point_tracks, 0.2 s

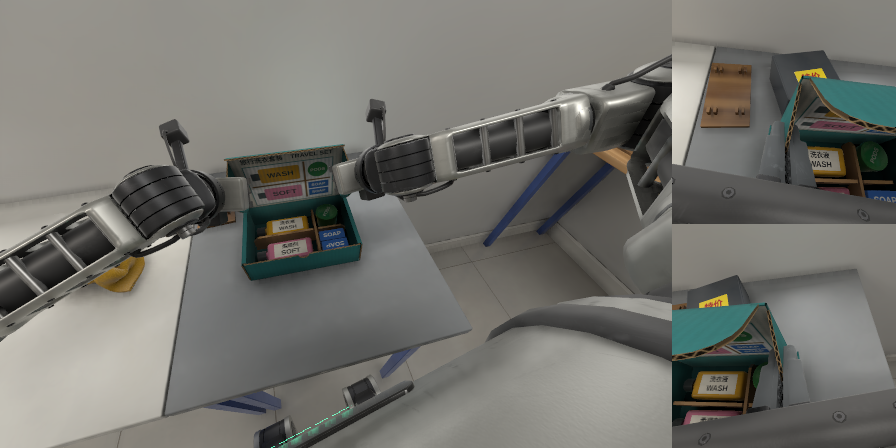R 24 -100 490, -28 -15 95, 93 -31 22, 2. L -195 -61 458, -7 -18 98, 100 -5 6, 2. Base. Head -23 50. Camera 1274, 0 -64 -77
0: (372.2, 169.7, 0.376)
1: (342.0, 174.8, 0.487)
2: (352.0, 171.9, 0.492)
10: (201.3, 194.9, 0.340)
11: (237.3, 190.2, 0.458)
12: (225.3, 190.7, 0.457)
base: (0.000, 0.000, 0.000)
head: (-0.395, 0.880)

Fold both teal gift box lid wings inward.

0: (357.8, 172.5, 0.373)
1: (338.4, 174.8, 0.488)
2: (348.2, 173.6, 0.491)
10: (217.7, 193.5, 0.344)
11: (240.2, 189.8, 0.462)
12: (229.3, 191.8, 0.458)
